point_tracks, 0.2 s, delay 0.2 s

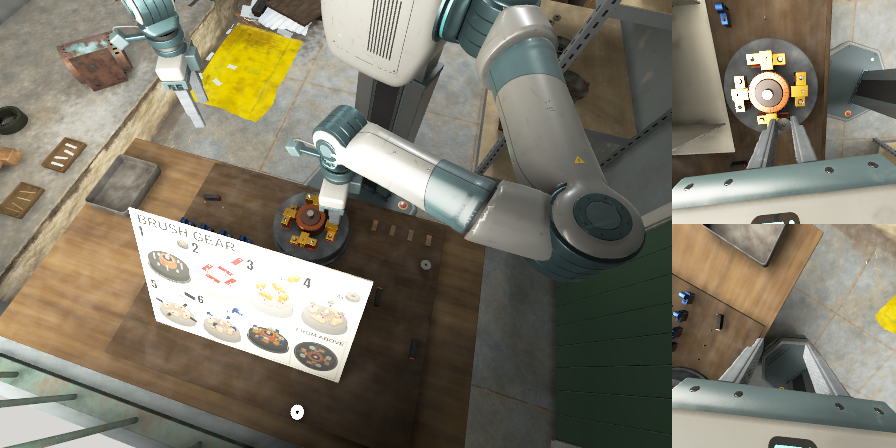R -337 -284 780, -3 43 90, -9 -90 42, 72. L 1 -26 716, -3 43 90, 21 -88 43, 24. Base. Camera 746, 3 -43 -90
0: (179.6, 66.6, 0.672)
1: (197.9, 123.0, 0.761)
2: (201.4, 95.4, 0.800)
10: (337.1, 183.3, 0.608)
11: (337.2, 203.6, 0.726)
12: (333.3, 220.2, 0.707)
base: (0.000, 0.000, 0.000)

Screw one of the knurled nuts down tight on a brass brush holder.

0: (179.6, 66.4, 0.672)
1: (197.9, 122.8, 0.761)
2: (201.4, 95.3, 0.800)
10: (337.2, 182.7, 0.607)
11: (331.4, 200.6, 0.727)
12: (339.1, 222.4, 0.704)
